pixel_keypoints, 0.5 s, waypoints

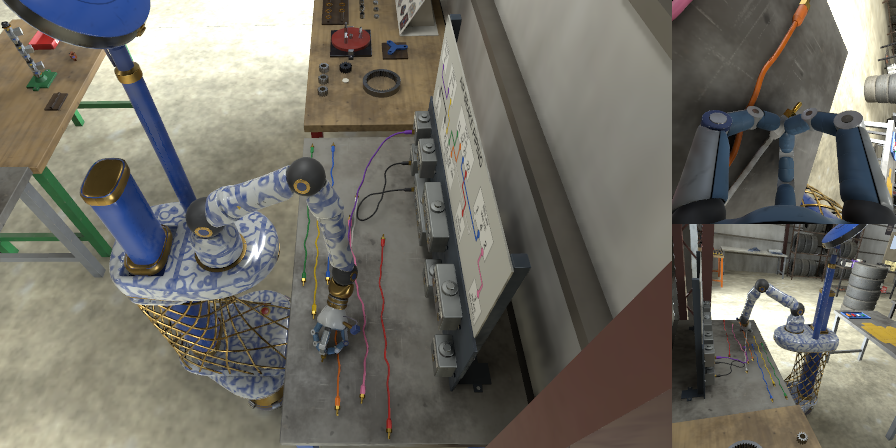R -35 379 1322, -24 96 14, -94 -19 -29, 8, tips 0 -13 132, 8 4 127, -10 9 133. Base. Camera 1305, -3 -59 -81

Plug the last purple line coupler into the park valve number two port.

R498630500490689489484688491t500507496i499500501m507492494
